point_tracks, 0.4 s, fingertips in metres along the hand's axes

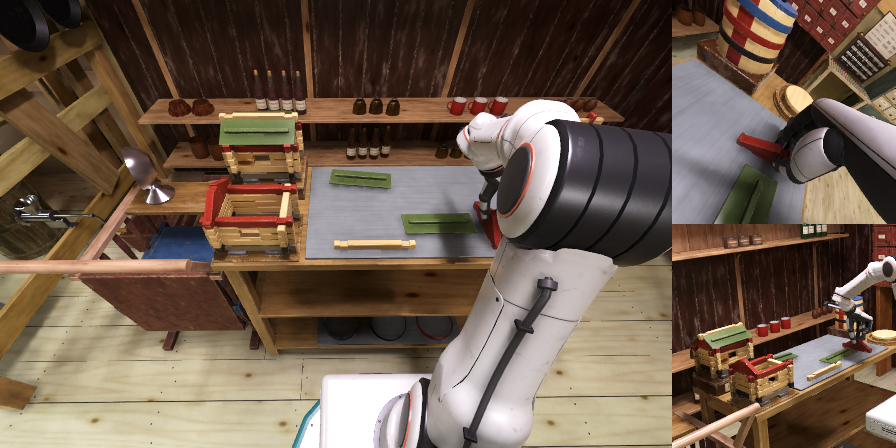R 444 -27 794, 0 67 74, 100 -1 1, 13, tips 21 51 176, 33 85 178, 9 85 178, -14 58 81, -31 59 74. Base. Camera 634, 0 -67 -74
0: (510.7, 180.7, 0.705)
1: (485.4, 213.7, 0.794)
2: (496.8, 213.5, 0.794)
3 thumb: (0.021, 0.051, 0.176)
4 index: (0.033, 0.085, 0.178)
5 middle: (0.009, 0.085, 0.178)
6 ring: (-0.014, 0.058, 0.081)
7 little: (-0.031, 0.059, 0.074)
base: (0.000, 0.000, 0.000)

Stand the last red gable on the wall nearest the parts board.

0: (505.5, 168.5, 0.674)
1: (482.0, 204.2, 0.763)
2: (489.4, 204.1, 0.763)
3 thumb: (0.023, 0.069, 0.170)
4 index: (0.033, 0.077, 0.175)
5 middle: (0.008, 0.076, 0.174)
6 ring: (-0.014, 0.061, 0.079)
7 little: (-0.030, 0.059, 0.072)
